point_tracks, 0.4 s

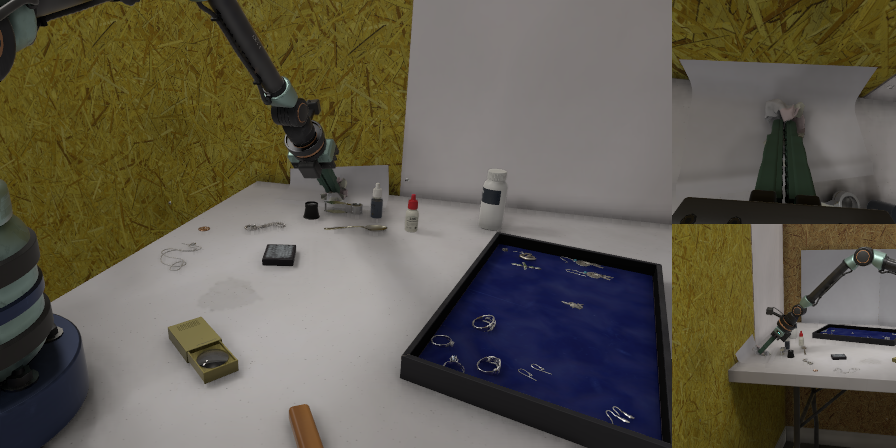R -7 -71 976, 29 47 84, 94 4 -34, 2. Camera 1038, 2 -94 -35
0: (311.9, 152.2, 0.876)
1: (326.3, 187.5, 0.980)
2: (336.7, 187.7, 0.973)

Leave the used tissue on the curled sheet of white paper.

0: (311.8, 152.2, 0.876)
1: (317.1, 187.4, 0.987)
2: (346.2, 187.7, 0.966)
